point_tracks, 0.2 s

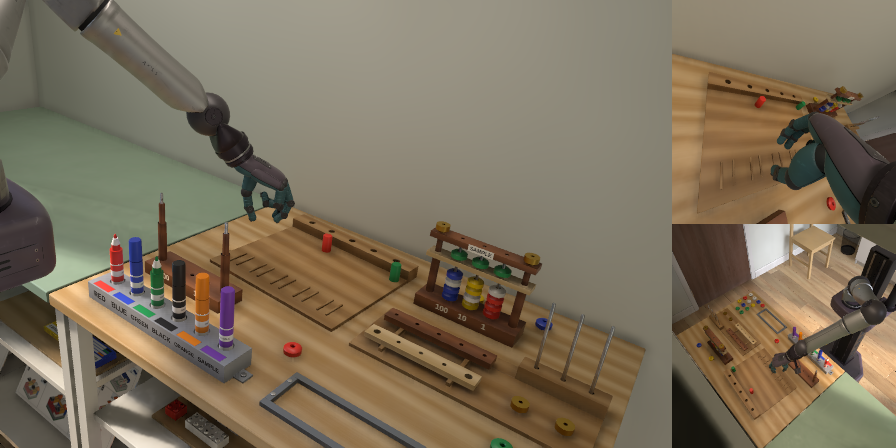R -144 -19 1146, -10 90 42, 96 -2 27, 33, tips 14 23 125, 24 71 125, 6 71 126, -10 40 66, -22 39 60. Base. Camera 616, 11 -90 -42
0: (266.6, 157.2, 1.096)
1: (250.6, 213.7, 1.139)
2: (276.5, 213.4, 1.153)
3: (0.014, 0.023, 0.125)
4: (0.024, 0.071, 0.125)
5: (0.006, 0.071, 0.126)
6: (-0.010, 0.040, 0.066)
7: (-0.022, 0.039, 0.060)
base: (0.000, 0.000, 0.000)

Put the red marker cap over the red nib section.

0: (296.1, 163.0, 1.150)
1: (279.8, 216.7, 1.194)
2: (304.3, 216.2, 1.208)
3: (0.015, 0.023, 0.125)
7: (-0.021, 0.039, 0.060)
